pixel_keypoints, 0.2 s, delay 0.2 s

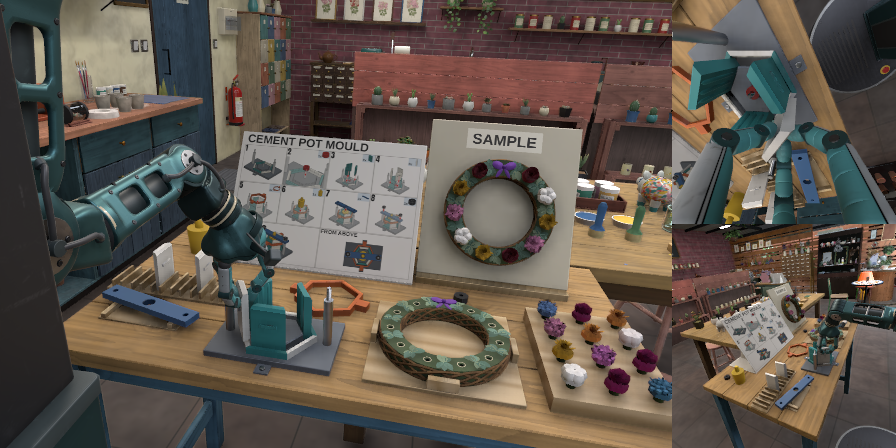R -162 120 803, -3 86 50, -95 13 -29, 10, tips 0 -18 152, 10 6 150, -10 6 150. Base. Camera 520, 4 -93 -37

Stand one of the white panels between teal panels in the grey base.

R403516502414604502402608505t500517491i496490495m503490496
